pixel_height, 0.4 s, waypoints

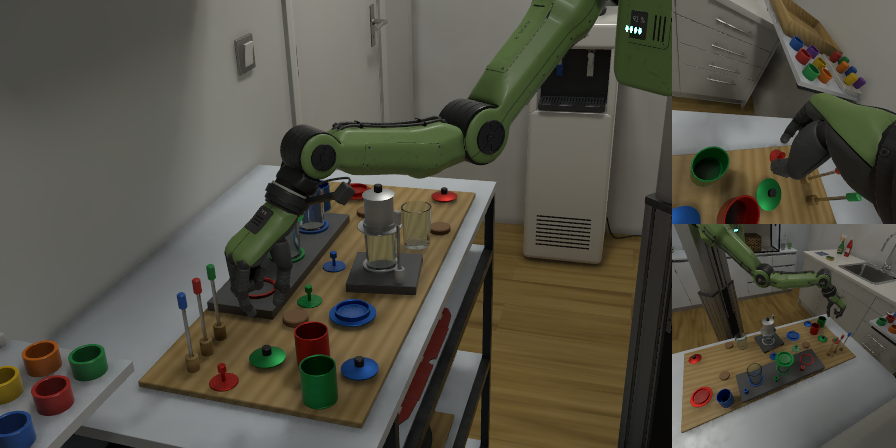R -137 557 944, 0 100 0, -82 0 -57, 16, tips 15 25 124, 15 69 126, 6 44 74, -10 40 66. Base. Camera 709, -3 42 91, 100 6 0

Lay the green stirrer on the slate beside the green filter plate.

R244278170497519498499t500500501i500500500m500500499r500500500 B500500500
